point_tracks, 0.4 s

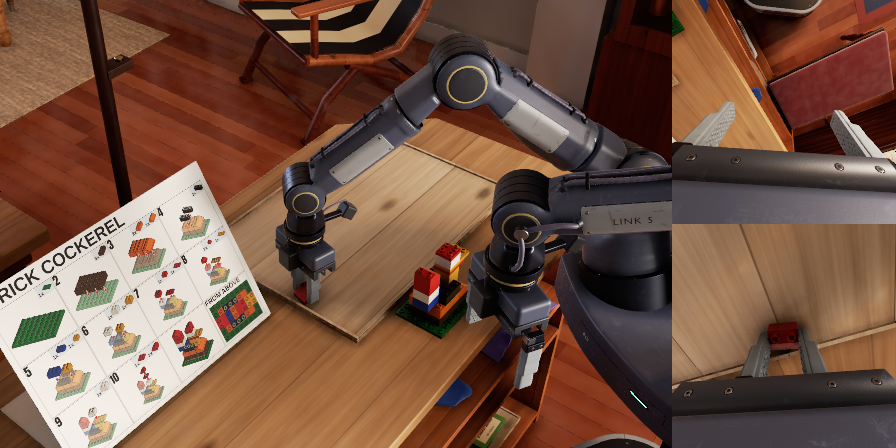R -54 116 1523, -1 77 63, 62 50 -60, 31. L 208 155 1100, -1 77 64, 38 59 -71, 110. Base. Camera 1084, 1 -77 -64
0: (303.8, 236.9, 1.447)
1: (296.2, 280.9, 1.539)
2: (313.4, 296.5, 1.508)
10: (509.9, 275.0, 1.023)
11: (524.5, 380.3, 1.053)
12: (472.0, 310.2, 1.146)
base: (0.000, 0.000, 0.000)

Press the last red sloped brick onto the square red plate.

0: (307.8, 229.7, 1.438)
1: (305.1, 279.1, 1.520)
2: (312.1, 285.2, 1.508)
10: (510.0, 275.1, 1.023)
11: (524.5, 380.4, 1.053)
12: (472.0, 310.2, 1.146)
